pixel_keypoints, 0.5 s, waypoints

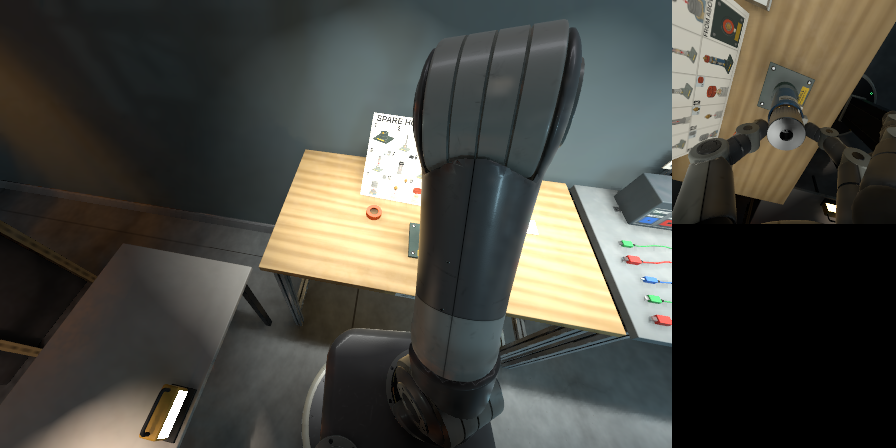R 321 -66 755, 0 58 82, 11 81 -57, 46, tips 0 -33 176, 30 124 157, 0 37 178, -30 125 157. Base. Head 4 55. Camera 1605, 0 -58 -82

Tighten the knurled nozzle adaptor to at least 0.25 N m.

R630416500611454492614473507t500522492i500488509m500465489r500488510
